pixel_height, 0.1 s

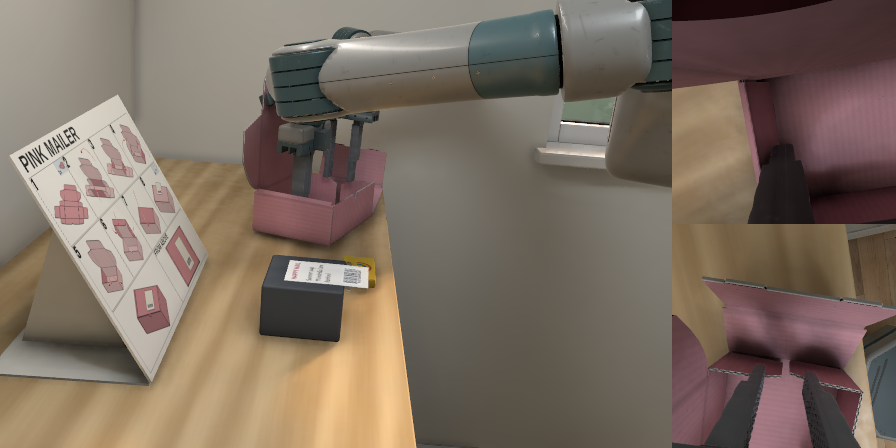R 38 395 1531, -2 100 0, 93 2 -37, 39. L -35 423 1334, -1 100 -2, 38 2 93, 0. Base. Camera 475, 2 31 95, 100 -8 0

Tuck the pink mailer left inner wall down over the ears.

R338180064500500498502 L295215045500500500500 B500500500
